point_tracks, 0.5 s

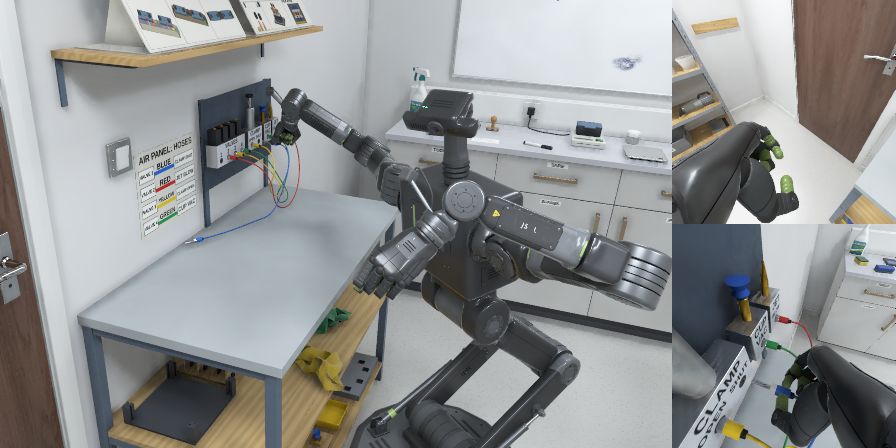R -218 -277 2078, -55 76 36, 34 -19 92, 2, tips 18 34 106, 18 57 108, 7 45 63, -10 43 56, -22 41 50. L 57 111 1037, -40 67 63, 65 -27 71, 13, tips 17 -27 106, 17 -67 107, 6 -44 74, -10 -40 66, -22 -39 59. Base. Camera 792, 4 -92 -39
0: (291.0, 116.9, 2.035)
1: (272.0, 144.9, 2.068)
2: (274.7, 144.5, 2.088)
3: (0.018, 0.034, 0.106)
4: (0.018, 0.057, 0.108)
5: (0.007, 0.045, 0.063)
6: (-0.010, 0.043, 0.056)
7: (-0.022, 0.041, 0.050)
10: (399.2, 241.7, 0.962)
11: (373.0, 282.5, 1.049)
12: (361.5, 289.1, 1.026)
13: (0.017, -0.027, 0.106)
14: (0.017, -0.067, 0.107)
15: (0.006, -0.044, 0.074)
16: (-0.010, -0.040, 0.066)
17: (-0.022, -0.039, 0.059)
base: (0.000, 0.000, 0.000)

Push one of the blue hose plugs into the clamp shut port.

0: (288.4, 115.9, 2.034)
1: (270.1, 144.5, 2.066)
2: (272.5, 144.2, 2.085)
3: (0.019, 0.043, 0.102)
4: (0.020, 0.047, 0.102)
10: (399.1, 241.8, 0.962)
11: (372.9, 282.5, 1.049)
12: (361.4, 289.1, 1.026)
16: (-0.010, -0.040, 0.065)
17: (-0.021, -0.039, 0.059)
